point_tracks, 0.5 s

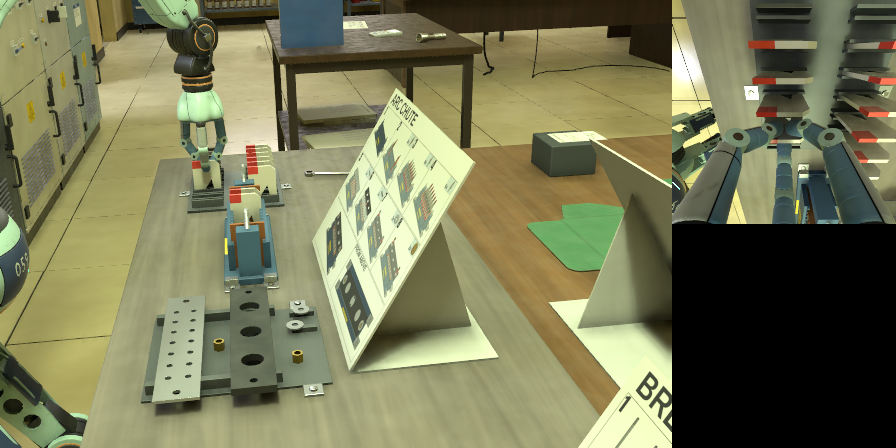R -264 -125 1558, 4 93 38, 92 11 -37, 7, tips 0 -10 147, 9 5 147, -12 7 147. Base. Camera 530, -3 -93 -37
0: (198.6, 103.0, 1.513)
1: (199.0, 160.8, 1.562)
2: (210.4, 161.9, 1.553)
3: (0.000, -0.010, 0.147)
4: (0.009, 0.005, 0.147)
5: (-0.012, 0.007, 0.147)
base: (0.000, 0.000, 0.000)

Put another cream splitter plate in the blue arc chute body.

0: (198.1, 97.6, 1.509)
1: (197.6, 155.7, 1.559)
2: (210.9, 156.9, 1.548)
3: (0.000, 0.011, 0.135)
4: (-0.015, -0.008, 0.130)
5: (0.014, -0.008, 0.128)
